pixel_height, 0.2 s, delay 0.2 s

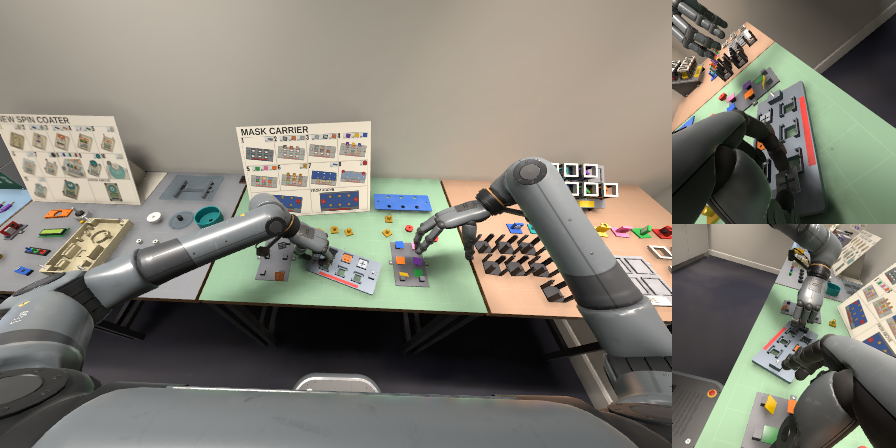R 266 475 292, -6 93 -36, -97 3 22, 96, tips 17 -13 122, 29 106 123, 6 107 125, -18 107 121. L -60 586 331, 1 100 0, -100 1 5, 9, tips 17 -28 107, 25 -63 109, 6 -44 68, -13 -41 60. Base. Camera 618, 0 78 62, 100 0 0

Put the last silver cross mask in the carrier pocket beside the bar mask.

R443250143t500500500r500500500 L325263021500513500491t501498499i500504498m500500500r500500500 B500500500
